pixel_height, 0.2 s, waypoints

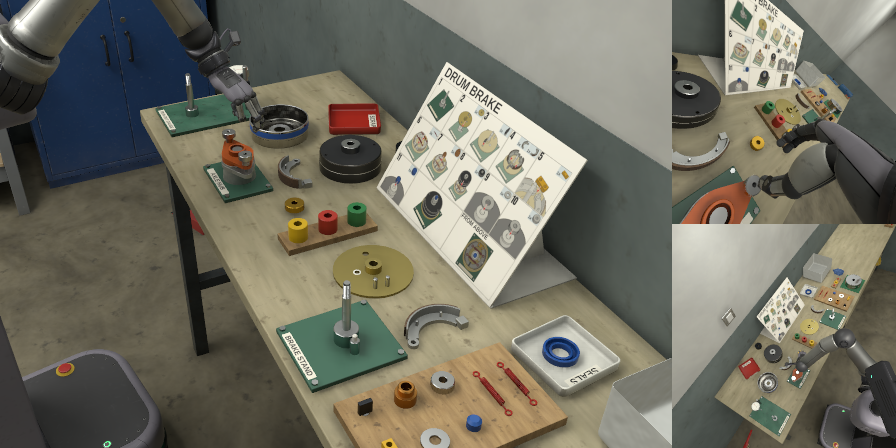R -174 727 1354, 14 98 10, 67 -2 -74, 43, tips 13 12 105, 20 67 106, 5 68 105, -9 34 55. Base. Camera 898, 0 59 81, 100 0 0

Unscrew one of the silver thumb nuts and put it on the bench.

R244135136489499517487t500503500i500497500m500498500r500500501 B500500500
